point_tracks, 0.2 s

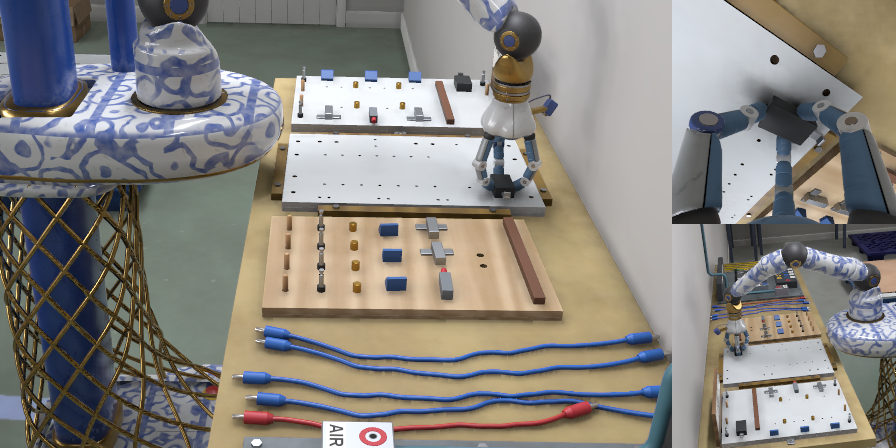R 283 -75 1538, -1 88 47, 2 47 -88, 35, tips 0 -28 146, 22 12 146, -21 12 145. Base. Camera 681, 2 -88 -47
0: (508.1, 112.9, 1.481)
1: (498.0, 172.1, 1.562)
2: (503.9, 186.1, 1.514)
3: (0.000, -0.028, 0.146)
4: (0.022, 0.012, 0.146)
5: (-0.021, 0.012, 0.145)
base: (0.000, 0.000, 0.000)

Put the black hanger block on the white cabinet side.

0: (507.3, 121.5, 1.488)
1: (497.8, 181.9, 1.563)
2: (502.0, 192.1, 1.527)
3: (0.000, 0.002, 0.130)
4: (-0.015, -0.009, 0.119)
5: (0.014, -0.008, 0.120)
